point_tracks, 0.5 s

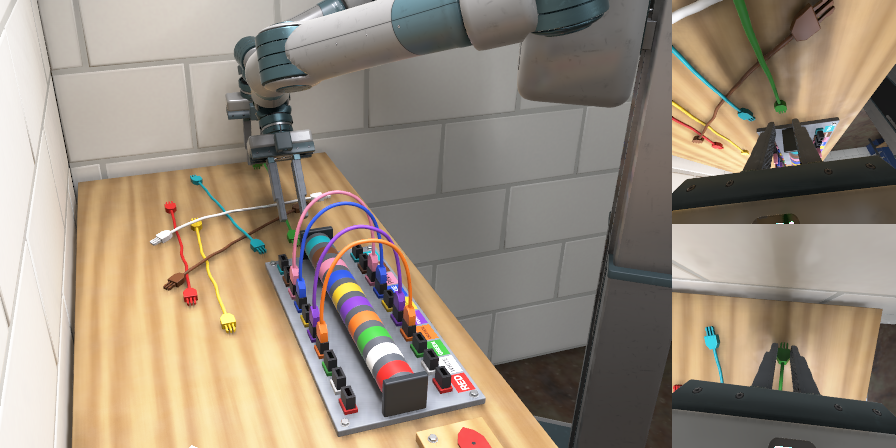R -191 -159 1739, -3 83 56, 97 -10 20, 23. L -85 -20 1441, 20 96 -19, 96 -15 25, 32. Base. Camera 710, -1 -89 -46
0: (254.1, 111.9, 1.671)
1: (247.0, 158.0, 1.734)
2: (264.7, 156.5, 1.743)
10: (281.5, 156.0, 1.464)
11: (305.0, 210.9, 1.448)
12: (279.8, 214.6, 1.435)
base: (0.000, 0.000, 0.000)

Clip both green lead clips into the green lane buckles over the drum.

0: (254.0, 111.9, 1.670)
1: (251.6, 157.6, 1.736)
2: (259.9, 156.9, 1.740)
10: (279.7, 168.4, 1.474)
11: (303.8, 222.8, 1.460)
12: (279.0, 226.8, 1.445)
